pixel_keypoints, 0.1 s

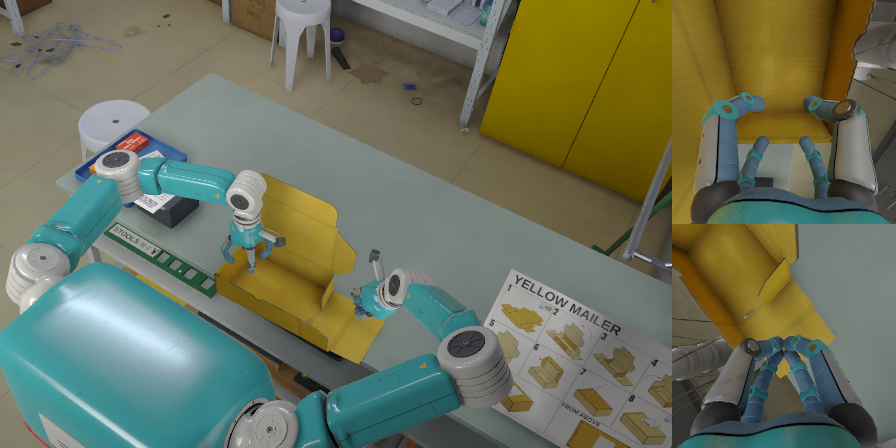R 57 178 1417, -40 27 88, 79 59 18, 4, tips 0 -9 123, 8 0 124, 0 9 124, -9 0 124. L -207 77 1509, -9 68 73, 27 72 -64, 58, tips 0 36 123, 35 0 123, 0 -36 123, -36 0 123. Base. Camera 2072, 9 -67 -73

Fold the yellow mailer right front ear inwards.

R562604525535608527541617525t500500499i499500500m500499500r500500500 L423502522425573518419538519t500500500i500500500m500500500r500500500 B500500500
